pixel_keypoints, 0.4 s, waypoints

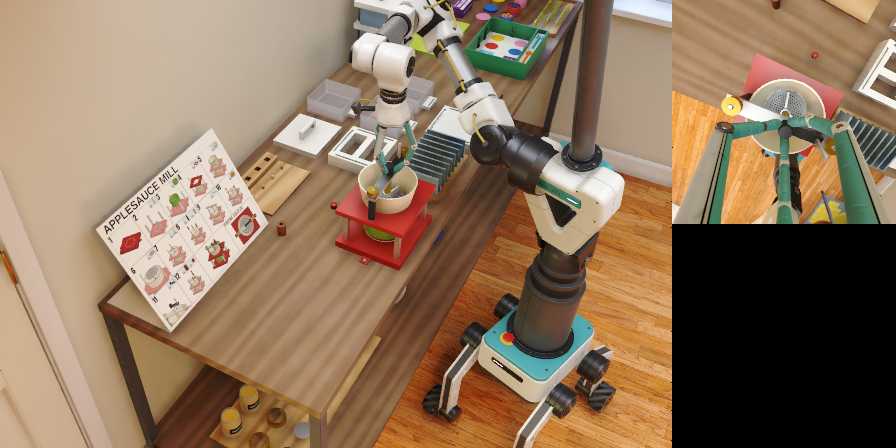R 127 -136 1767, -1 73 68, 57 -56 60, 14, tips 0 -10 198, 12 5 198, -15 10 199. Base. Camera 2119, 0 -73 -69

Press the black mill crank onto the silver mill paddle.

R553355500548420501553411499t500499500i501500500m500501500 B500500500
